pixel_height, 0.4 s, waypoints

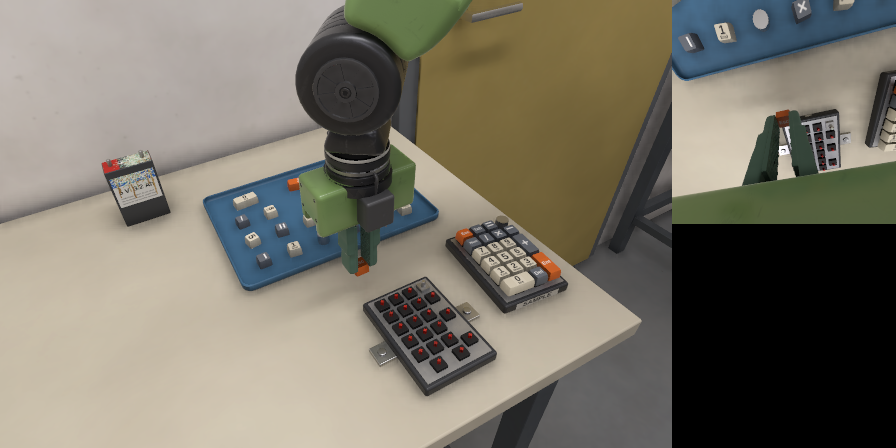R 7 405 398, -1 100 1, 88 0 47, 14. Base. Camera 452, -3 65 76, 100 5 0

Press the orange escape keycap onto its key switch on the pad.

R380289043499502500486 B500500500
